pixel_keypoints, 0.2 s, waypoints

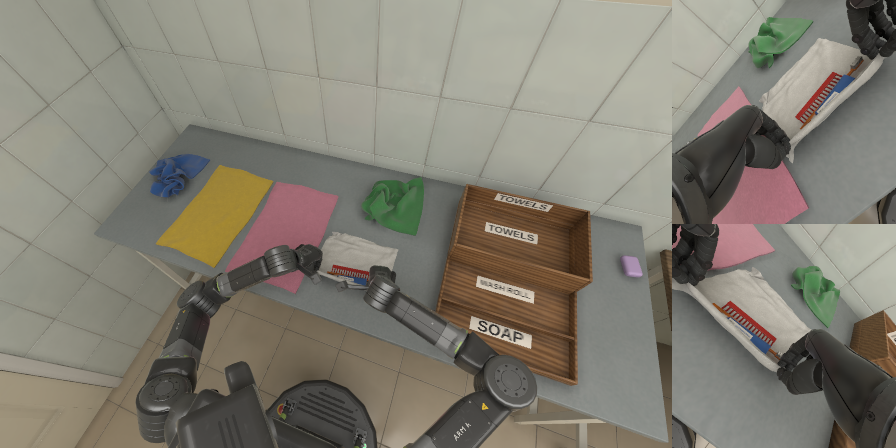R 119 203 997, 4 61 79, 16 -79 60, 0, tips 15 47 121, 18 59 126, 4 56 125, -12 51 122, -28 53 109. L -72 152 1048, 3 61 79, -54 68 -50, 0, tips 16 -49 121, 17 -60 127, 4 -50 123, -12 -49 122, -28 -51 109. Base. Camera 1010, -7 -53 -84

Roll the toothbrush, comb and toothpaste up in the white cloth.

R541564501537597499537589499t504523488i501480492m500491496r500500500l500500500 L475534501476568499480562499t504479488i503525490m501505498r500500500l500500500 B500500500
